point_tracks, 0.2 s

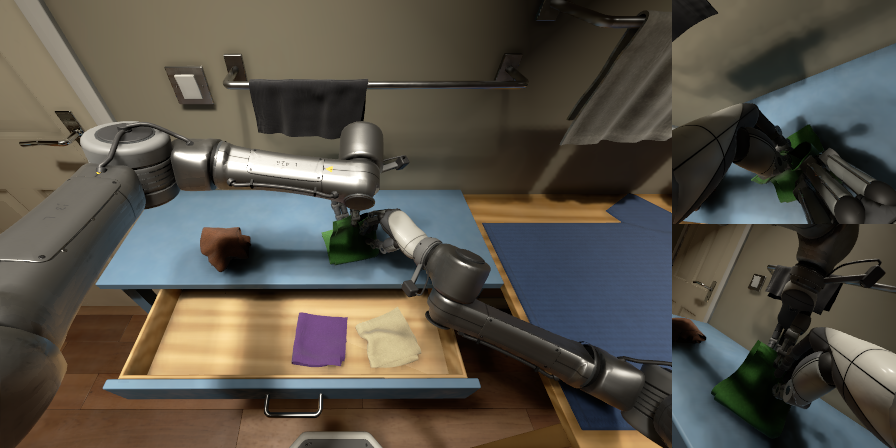R 77 28 670, -47 19 86, -32 -95 3, 8, tips 16 38 134, 25 63 135, 6 63 135, -11 64 132. L 40 -11 688, 10 84 53, 37 47 -80, 0, tips 17 -44 134, 25 -57 136, 7 -57 136, -11 -51 132. Base. Head 0 47. Camera 1411, 0 -68 -73
0: (401.4, 225.5, 0.566)
1: (369.5, 240.3, 0.669)
2: (365.6, 228.9, 0.670)
3: (0.016, 0.038, 0.134)
4: (0.025, 0.063, 0.135)
5: (0.006, 0.063, 0.135)
6: (-0.011, 0.064, 0.132)
10: (347.4, 172.6, 0.623)
11: (353.1, 220.5, 0.679)
12: (349.7, 216.7, 0.696)
13: (0.017, -0.044, 0.134)
14: (0.025, -0.057, 0.136)
15: (0.007, -0.057, 0.136)
16: (-0.011, -0.051, 0.132)
base: (0.000, 0.000, 0.000)
head: (-0.001, 0.820)

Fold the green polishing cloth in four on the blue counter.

0: (400.8, 224.0, 0.571)
1: (369.3, 239.2, 0.674)
2: (365.4, 228.0, 0.675)
3: (0.017, 0.039, 0.134)
10: (346.1, 172.6, 0.631)
11: (352.1, 220.4, 0.685)
12: (348.9, 216.8, 0.701)
13: (0.018, -0.056, 0.130)
14: (0.023, -0.049, 0.133)
15: (0.006, -0.053, 0.134)
head: (-0.003, 0.821)
